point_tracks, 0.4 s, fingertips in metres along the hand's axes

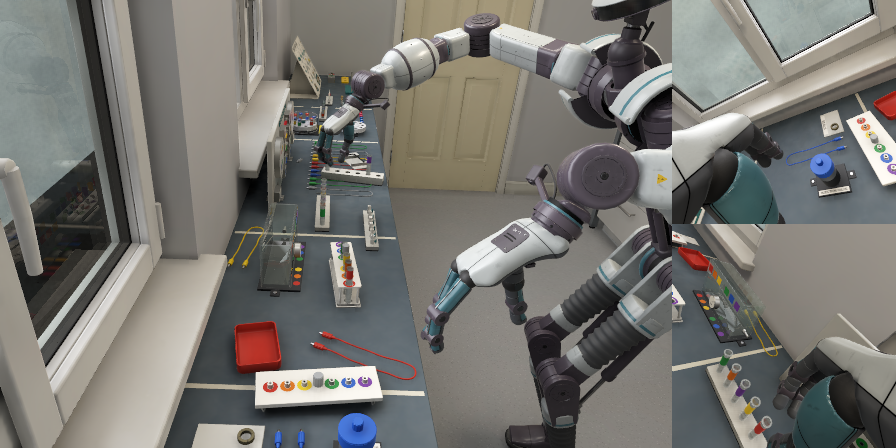R -3 -209 1668, -8 89 45, -83 19 -52, 28, tips 21 34 153, 34 82 154, 9 82 154. L 199 141 741, -4 88 48, 94 -13 32, 119, tips 22 14 152, 30 -130 154, 6 -130 154. Base. Camera 777, 4 -88 -48
0: (337.1, 120.6, 1.613)
1: (340.2, 156.4, 1.680)
2: (327.7, 158.3, 1.655)
3 thumb: (0.021, 0.034, 0.153)
4 index: (0.034, 0.082, 0.154)
5 middle: (0.009, 0.082, 0.154)
10: (491.3, 250.2, 0.684)
11: (516.6, 313.6, 0.763)
12: (432.6, 332.1, 0.719)
13 thumb: (0.022, 0.014, 0.152)
14 index: (0.030, -0.130, 0.154)
15 middle: (0.006, -0.130, 0.154)
base: (0.000, 0.000, 0.000)

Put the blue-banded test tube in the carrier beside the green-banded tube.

0: (333.3, 111.4, 1.727)
1: (336.0, 145.0, 1.796)
2: (325.9, 147.4, 1.766)
10: (491.1, 249.7, 0.684)
11: (516.5, 313.2, 0.763)
12: (432.5, 331.6, 0.719)
